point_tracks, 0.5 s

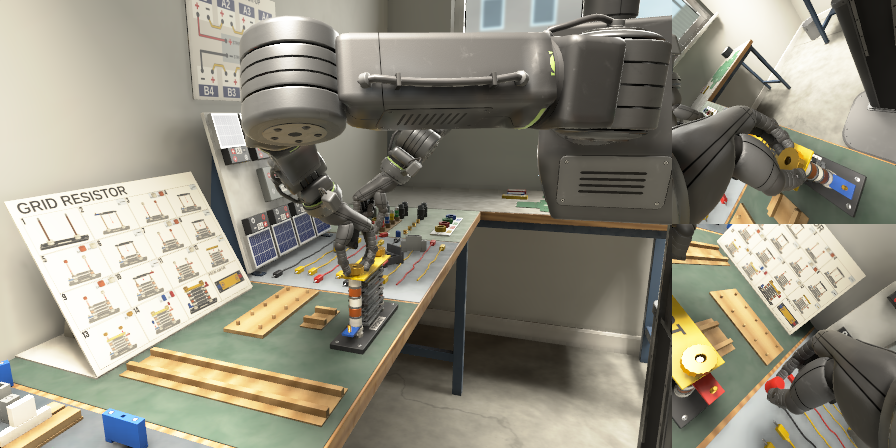R 68 10 988, 3 98 22, -99 -1 15, 5, tips 13 27 104, 13 51 105, 5 38 53, -9 36 47, -18 36 43. L 33 70 804, 3 98 22, -81 15 -56, 24, tips 16 -20 104, 20 -56 105, 6 -58 105, -8 -36 47, -18 -35 43. Base. Camera 378, -2 -98 -22
0: (367.6, 169.5, 0.962)
1: (374.3, 227.8, 0.986)
2: (362.2, 227.7, 0.990)
3: (0.013, 0.027, 0.104)
4: (0.013, 0.051, 0.105)
5: (0.005, 0.038, 0.053)
6: (-0.009, 0.036, 0.047)
7: (-0.018, 0.036, 0.043)
10: (353.2, 194.1, 0.778)
11: (343.9, 267.5, 0.792)
12: (364.9, 262.3, 0.817)
13: (0.016, -0.020, 0.104)
14: (0.020, -0.056, 0.105)
15: (0.006, -0.058, 0.105)
16: (-0.008, -0.036, 0.047)
17: (-0.018, -0.035, 0.043)
base: (0.000, 0.000, 0.000)

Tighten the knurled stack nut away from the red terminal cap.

0: (382.2, 175.5, 0.922)
1: (385.9, 236.8, 0.942)
2: (377.7, 235.3, 0.955)
3: (0.013, 0.039, 0.100)
4: (0.015, 0.038, 0.101)
10: (343.2, 181.1, 0.753)
11: (331.8, 259.6, 0.754)
12: (356.3, 249.9, 0.805)
13: (0.013, -0.010, 0.104)
14: (0.020, -0.068, 0.105)
15: (0.006, -0.069, 0.105)
16: (-0.008, -0.035, 0.052)
17: (-0.018, -0.034, 0.048)
base: (0.000, 0.000, 0.001)
